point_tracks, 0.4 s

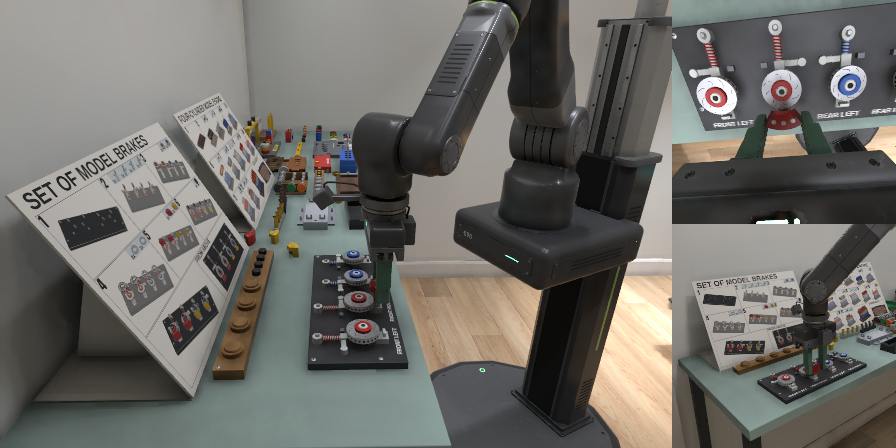R 69 97 680, 0 92 39, -1 -39 92, 39. Base. Camera 405, 0 -92 -38
0: (382.7, 213.3, 0.633)
1: (381.9, 296.2, 0.653)
2: (377.9, 276.3, 0.707)
base: (0.000, 0.000, 0.000)

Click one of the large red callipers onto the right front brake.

0: (382.1, 212.8, 0.634)
1: (380.0, 288.7, 0.671)
2: (378.6, 281.9, 0.690)
